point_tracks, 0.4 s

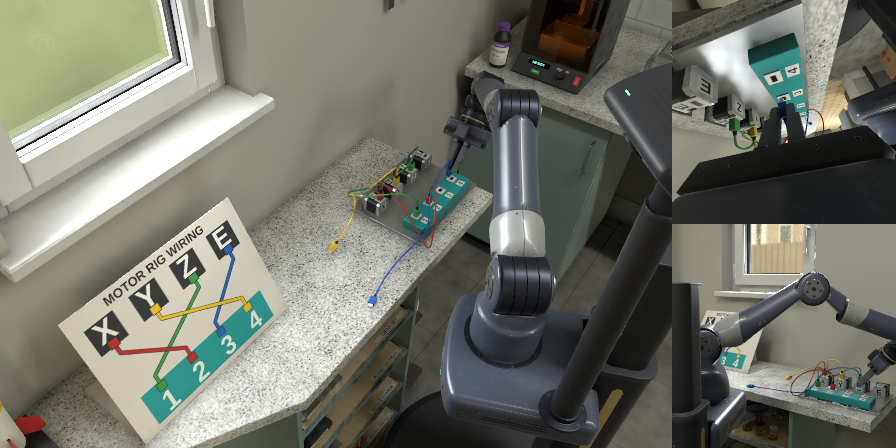R 308 -152 1692, -38 91 18, 79 42 -44, 11. Base. Camera 1180, 0 -71 -71
0: (469.8, 123.4, 1.671)
1: (445.7, 163.4, 1.699)
2: (455.9, 167.9, 1.686)
base: (0.000, 0.000, 0.000)

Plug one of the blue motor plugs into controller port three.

0: (469.1, 124.1, 1.673)
1: (446.8, 164.8, 1.698)
2: (453.4, 167.7, 1.690)
